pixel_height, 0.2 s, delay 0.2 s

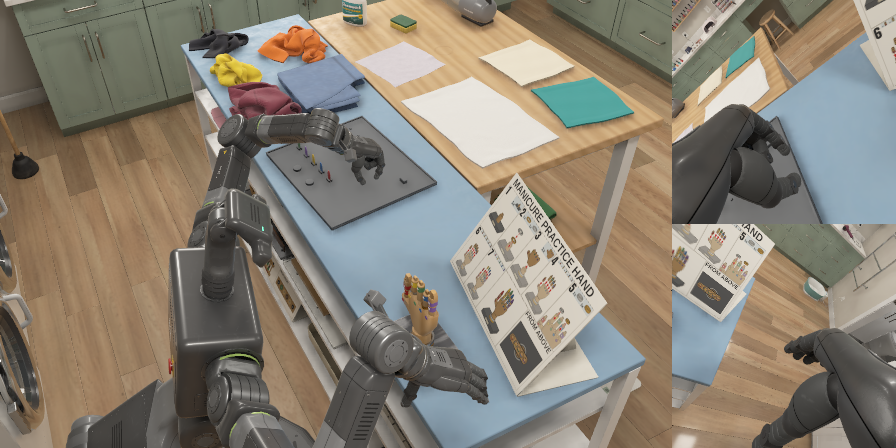R 120 974 632, 0 100 0, 97 0 24, 96, tips 15 -12 123, 21 106 124, 4 106 125, -13 107 122, -28 104 102. L 26 1098 1354, 5 100 3, -89 5 -46, 12, tips 15 -28 124, 16 -67 126, 6 -43 74, -10 -40 66, -21 -39 60. Base. Camera 1296, -4 68 73, 100 5 0

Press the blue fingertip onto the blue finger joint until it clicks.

R440392322t500500500 L357159180500498500499t500500500i499501499m500500500r500499499l500500500 B500500500
